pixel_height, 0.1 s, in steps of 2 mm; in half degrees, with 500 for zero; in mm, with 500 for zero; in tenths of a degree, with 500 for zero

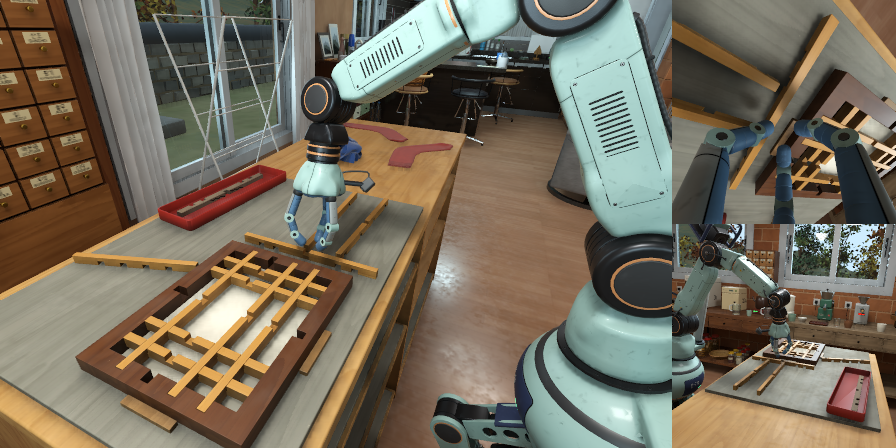R -30 360 573, -9 97 -22, -40 -24 -89, 28, tips 0 -22 147, 19 11 146, -19 11 147. Base. Camera 1275, 2 49 87, 100 -3 0

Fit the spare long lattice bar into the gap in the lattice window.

R312241454500500500501t500500500i500500500m499500500 B500500500
